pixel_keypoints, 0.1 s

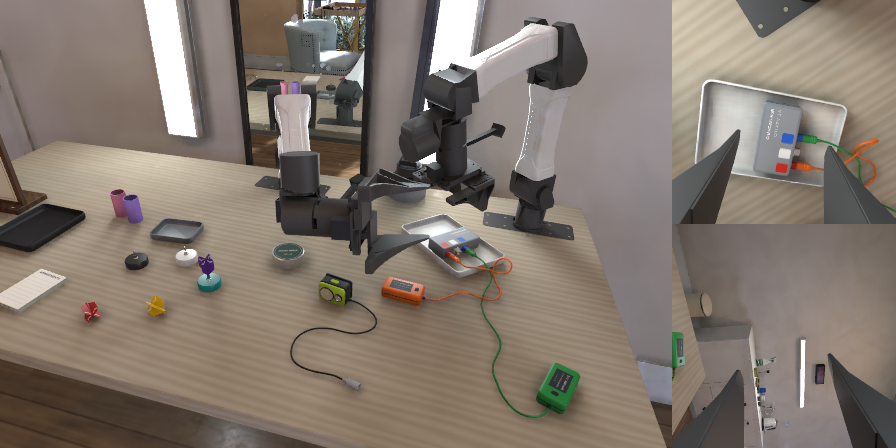R 126 -17 677, 96 5 -27, -5 -94 -34, 75. L 277 -54 948, 18 79 58, 46 46 -76, 75. Camera 560, 1 -86 -52

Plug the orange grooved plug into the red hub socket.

done
